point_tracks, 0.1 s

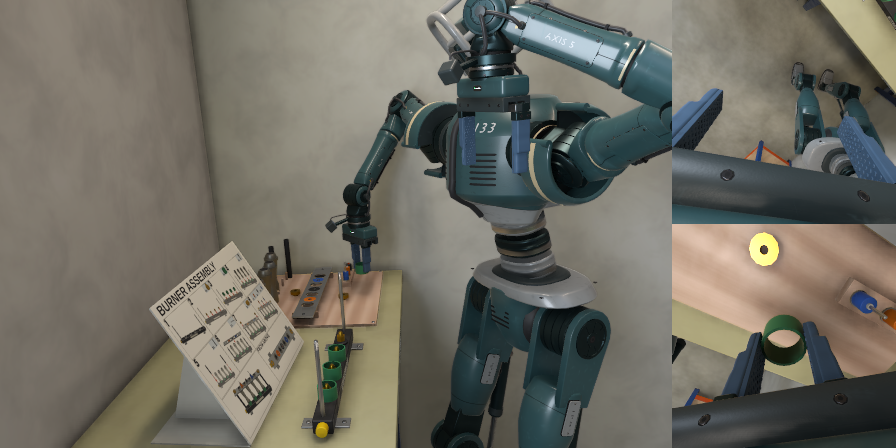R 74 121 1743, 8 97 24, -55 -16 82, 37. L 232 -94 897, 8 97 23, -39 -18 90, 110. Base. Camera 615, -8 -97 -24
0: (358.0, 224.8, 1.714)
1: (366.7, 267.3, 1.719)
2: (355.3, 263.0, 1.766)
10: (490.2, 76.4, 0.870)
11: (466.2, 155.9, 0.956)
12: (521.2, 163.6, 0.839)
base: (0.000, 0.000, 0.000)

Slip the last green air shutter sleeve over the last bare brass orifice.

0: (350.5, 221.6, 1.663)
1: (355.7, 264.0, 1.683)
2: (351.5, 262.5, 1.700)
10: (490.0, 76.4, 0.870)
11: (465.9, 155.8, 0.956)
12: (520.9, 163.6, 0.839)
